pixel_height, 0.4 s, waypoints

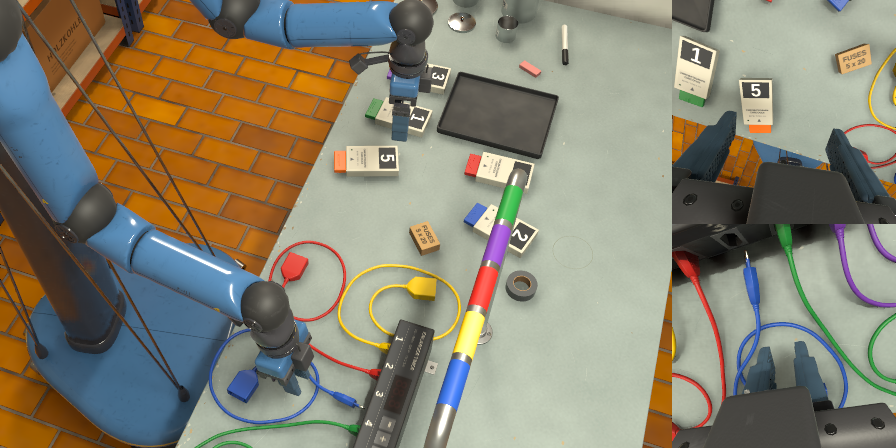R -76 1347 640, 17 98 -7, -42 1 -91, 23. L 118 1205 1116, 0 100 0, -17 0 -99, 94. Camera 1427, -1 81 58, 100 1 0

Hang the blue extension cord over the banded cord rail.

R212390078510521519500 L402113222500500500500
